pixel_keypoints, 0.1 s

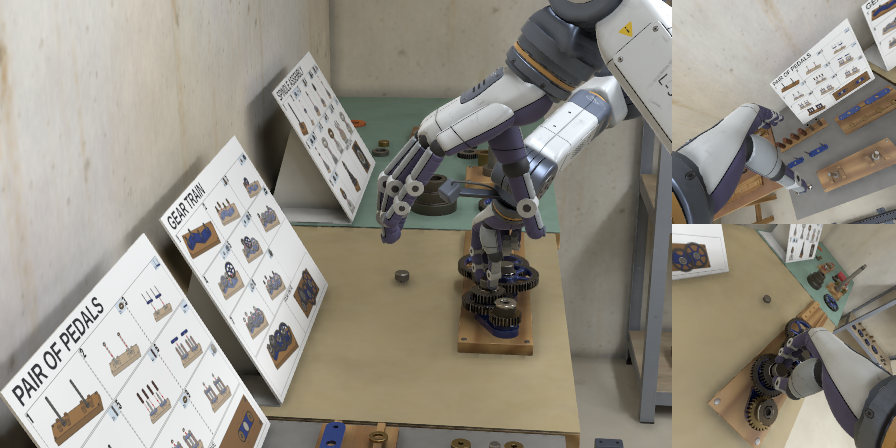R 233 80 1694, 1 94 33, -15 -32 94, 17, tips 14 30 124, 24 62 125, 6 63 125, -10 43 56, -22 41 51. L 107 0 931, 2 94 33, 99 2 -13, 96, tips 15 12 123, 21 -106 124, 4 -106 125, -13 -107 122, -28 -104 102. Base. Camera 727, -2 -94 -33

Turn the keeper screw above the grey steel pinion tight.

R652466500651581504650572496t503511497i499495499m500496498r500500500l501500500 L629287501 B500500500
